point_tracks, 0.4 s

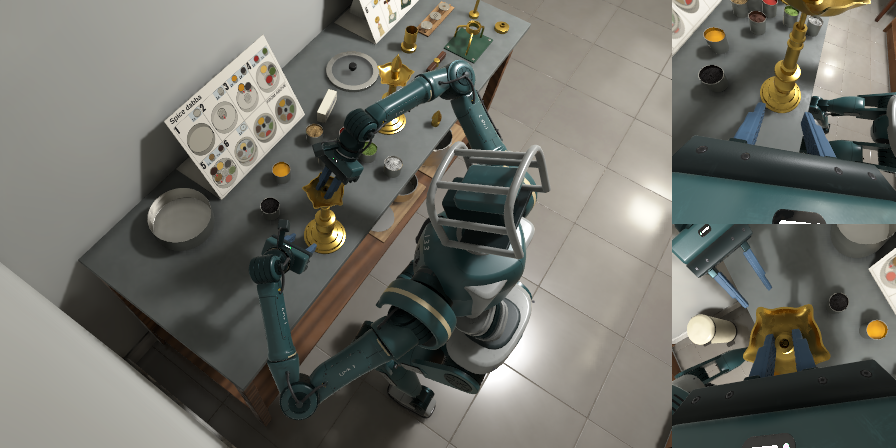R -28 -87 1358, -41 68 61, -62 -69 37, 24. L -88 50 1379, 33 -25 91, 88 43 -21, 51. Base. Camera 2201, 2 -48 -88
0: (343.5, 153.3, 1.286)
1: (329.2, 194.8, 1.350)
2: (318.8, 183.4, 1.366)
10: (281.6, 256.2, 1.270)
11: (313.2, 248.2, 1.372)
12: (289.4, 236.3, 1.387)
base: (0.000, 0.000, 0.000)

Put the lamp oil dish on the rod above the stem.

0: (343.2, 160.0, 1.311)
1: (327.7, 198.8, 1.378)
2: (320.4, 190.8, 1.389)
10: (281.8, 256.1, 1.270)
11: (313.3, 248.2, 1.372)
12: (289.5, 236.2, 1.386)
